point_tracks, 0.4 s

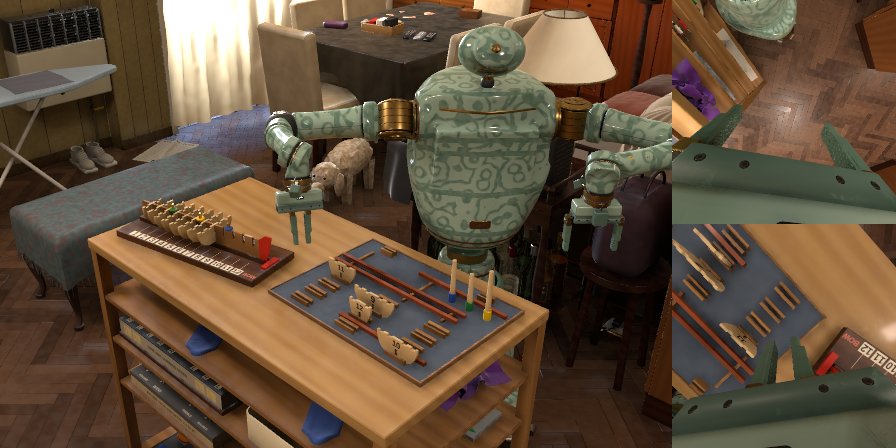R -84 37 1830, 7 98 20, -98 11 -19, 20. L 638 54 1865, 1 88 47, 100 -1 -1, 110. Base. Camera 1016, -1 -88 -47
0: (297.1, 190.0, 1.806)
1: (308.9, 237.1, 1.834)
2: (293.1, 238.9, 1.826)
10: (596.2, 201.4, 1.809)
11: (614.6, 244.2, 1.865)
12: (562.8, 244.4, 1.866)
base: (0.000, 0.000, 0.000)

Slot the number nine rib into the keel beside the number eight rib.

0: (325.3, 203.0, 1.753)
1: (340.1, 249.6, 1.787)
2: (325.5, 253.6, 1.770)
10: (596.2, 201.5, 1.809)
11: (614.6, 244.2, 1.865)
12: (562.8, 244.4, 1.866)
